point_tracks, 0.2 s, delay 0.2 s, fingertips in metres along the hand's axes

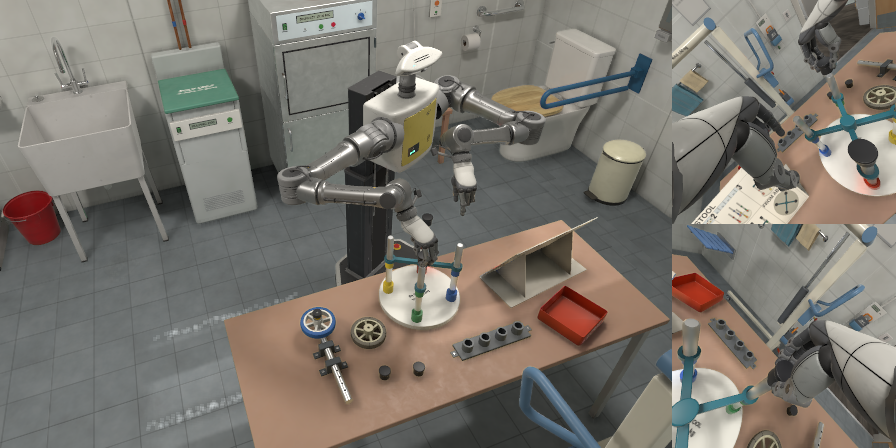R 280 105 1611, 6 78 63, 62 46 -63, 24, tips 15 29 133, 26 68 136, 7 70 135, -11 63 131. L 423 -65 1742, 4 78 62, -14 -61 78, 41, tips 12 -11 134, 16 -90 135, 7 -47 80, -11 -44 71. Base. Camera 2207, -3 -75 -66
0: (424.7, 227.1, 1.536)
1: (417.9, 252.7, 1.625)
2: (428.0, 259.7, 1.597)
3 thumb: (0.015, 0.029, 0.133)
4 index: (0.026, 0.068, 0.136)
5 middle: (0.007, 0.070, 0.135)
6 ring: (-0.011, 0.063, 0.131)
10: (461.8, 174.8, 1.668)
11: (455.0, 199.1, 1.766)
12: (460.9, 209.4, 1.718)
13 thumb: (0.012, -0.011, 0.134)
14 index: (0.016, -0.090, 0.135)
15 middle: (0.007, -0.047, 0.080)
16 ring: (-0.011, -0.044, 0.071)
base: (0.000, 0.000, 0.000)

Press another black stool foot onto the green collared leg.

0: (424.3, 228.7, 1.540)
1: (419.4, 255.3, 1.624)
2: (426.2, 260.0, 1.605)
3 thumb: (0.019, 0.066, 0.118)
4 index: (0.022, 0.045, 0.126)
5 middle: (0.006, 0.058, 0.130)
10: (461.8, 174.8, 1.668)
11: (455.0, 199.2, 1.766)
12: (460.9, 209.4, 1.718)
